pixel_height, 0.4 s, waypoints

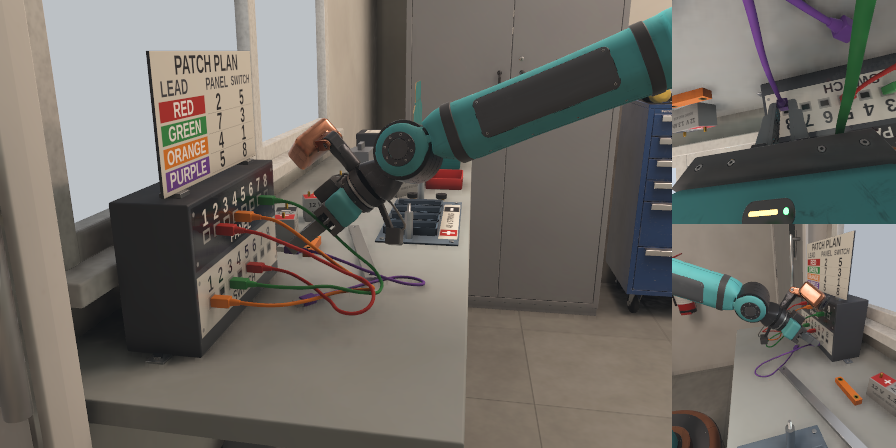R -65 282 887, -75 64 17, -22 0 -98, 14. Camera 349, -1 27 96, 100 2 0

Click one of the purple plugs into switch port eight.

R292241068500499500486
